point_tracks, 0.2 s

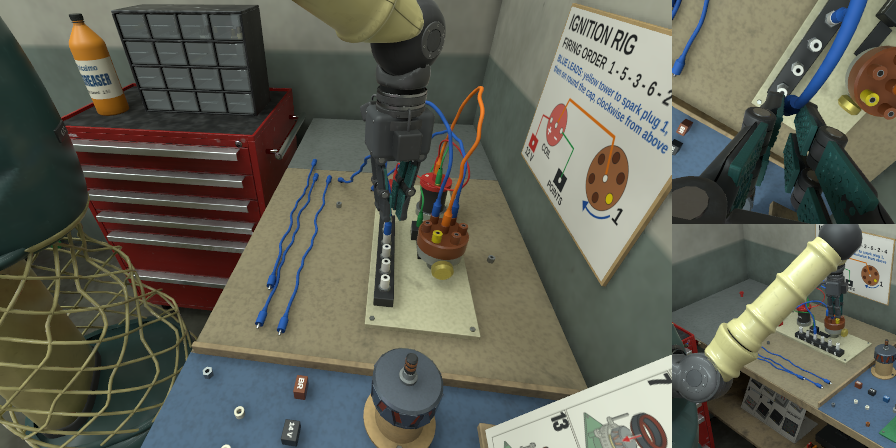R 86 -32 543, 1 82 58, 99 -11 13, 13. Base. Camera 520, -1 -79 -61
0: (397.2, 127.4, 0.473)
1: (379.7, 203.5, 0.540)
2: (400.0, 201.4, 0.545)
base: (0.000, 0.000, 0.000)

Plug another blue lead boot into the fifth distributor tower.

0: (440.6, 126.7, 0.460)
1: (416.7, 197.6, 0.541)
2: (428.6, 195.9, 0.545)
